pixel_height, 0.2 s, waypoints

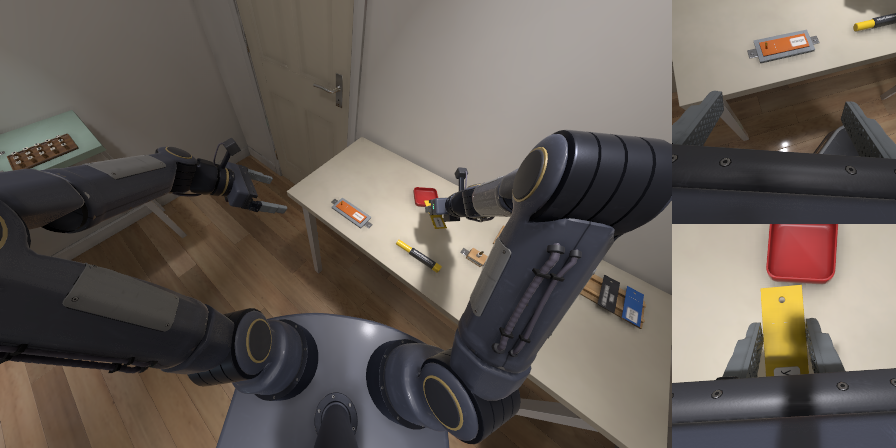R 334 592 466, -3 84 55, 100 0 6, 39. L -167 450 406, 66 67 33, 46 -1 -89, 110. Base. Camera 683, 0 83 56, 100 0 0

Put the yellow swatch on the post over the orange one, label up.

R414205092499477500496 L273193233500500500500 B500500500
